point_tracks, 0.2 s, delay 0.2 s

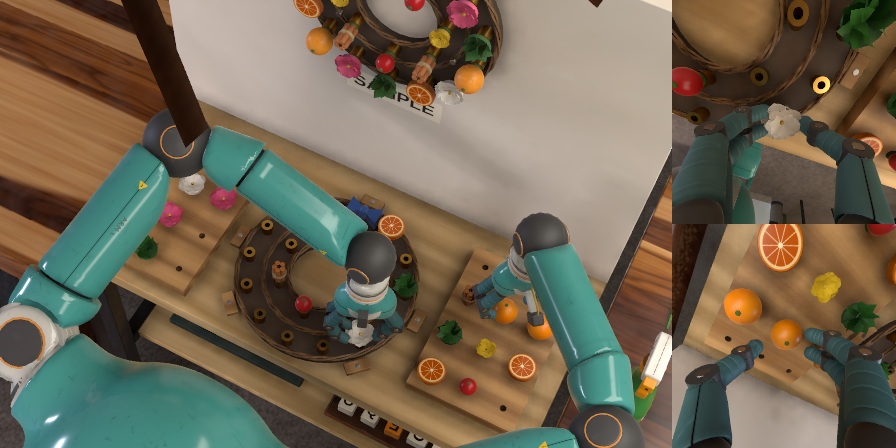R 267 120 1720, -4 43 90, -98 17 -13, 46, tips 0 -32 145, 12 31 147, -12 30 146. L 40 166 1716, -3 51 86, 99 13 -5, 28, tips 0 22 144, 12 -23 146, -12 -24 146. Base. Camera 2428, 2 -51 -86
0: (523.8, 270.9, 1.612)
1: (529.1, 297.2, 1.724)
2: (488.2, 304.9, 1.716)
3: (0.000, -0.032, 0.145)
4: (0.012, 0.031, 0.147)
5: (-0.012, 0.030, 0.146)
10: (364.8, 295.4, 1.613)
11: (376.7, 333.3, 1.715)
12: (345.3, 329.1, 1.717)
13: (0.000, 0.022, 0.144)
14: (0.012, -0.023, 0.146)
15: (-0.012, -0.024, 0.146)
base: (0.000, 0.000, 0.000)

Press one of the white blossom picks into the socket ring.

0: (521.0, 277.6, 1.629)
1: (523.4, 303.8, 1.741)
2: (489.3, 310.3, 1.734)
3: (0.000, -0.026, 0.145)
4: (0.012, 0.025, 0.147)
5: (-0.012, 0.025, 0.146)
10: (364.8, 290.1, 1.598)
11: (379.2, 328.9, 1.700)
12: (343.2, 324.1, 1.702)
13: (0.000, 0.025, 0.144)
14: (0.012, -0.026, 0.146)
15: (-0.012, -0.027, 0.146)
